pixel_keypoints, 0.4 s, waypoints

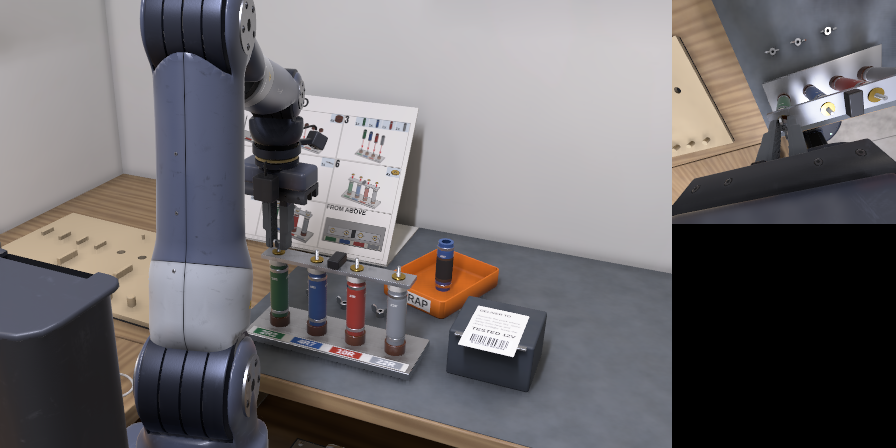R -86 23 1160, -1 91 41, 91 18 -38, 13. Camera 652, 1 -91 -41

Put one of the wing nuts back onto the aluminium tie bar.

R441410500440518502444526498
